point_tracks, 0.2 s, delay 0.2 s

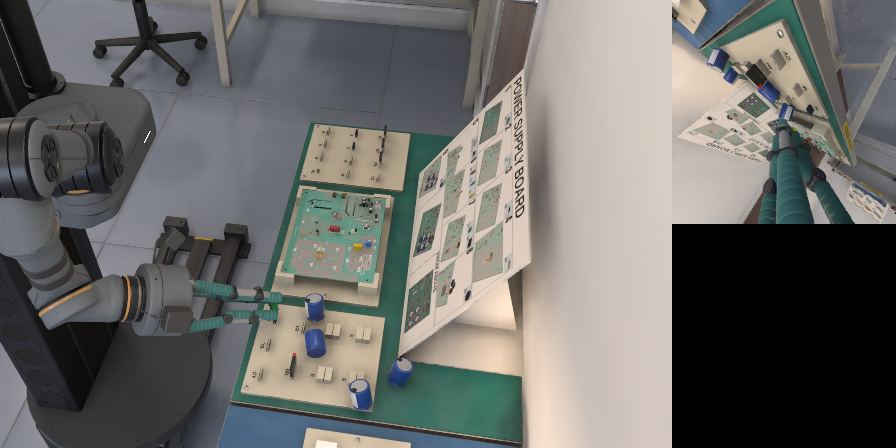R -102 121 1116, 85 9 51, -45 63 64, 18. Base. Camera 1775, 0 -68 -73
0: (192.5, 300.0, 1.055)
1: (272.6, 295.4, 1.104)
2: (262.9, 309.5, 1.128)
base: (0.000, 0.000, 0.000)

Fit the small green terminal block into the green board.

0: (215.0, 266.1, 1.067)
1: (285.3, 279.0, 1.135)
2: (270.4, 290.0, 1.154)
